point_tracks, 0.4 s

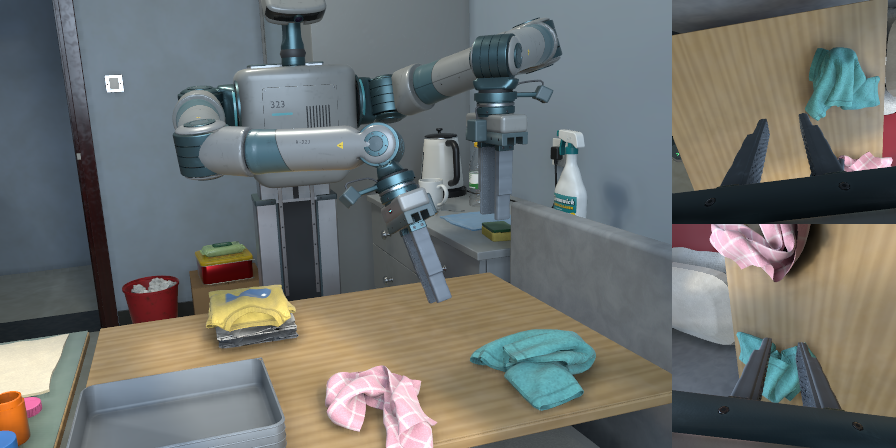R 164 113 1005, 35 93 -9, -14 15 98, 33. L 277 -25 1090, 5 97 23, 26 21 -94, 41. Base. Camera 478, -5 -97 -23
0: (409.8, 223.4, 1.015)
1: (441.8, 292.3, 0.979)
2: (432.0, 293.4, 1.031)
10: (494.1, 139.8, 1.062)
11: (502.4, 212.0, 1.061)
12: (485.1, 205.6, 1.118)
base: (0.000, 0.000, 0.000)

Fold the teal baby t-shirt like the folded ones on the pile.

0: (425.3, 233.8, 1.022)
1: (451.0, 305.1, 0.989)
2: (449.7, 301.8, 1.039)
10: (494.1, 139.9, 1.062)
11: (502.5, 212.1, 1.061)
12: (485.1, 205.7, 1.118)
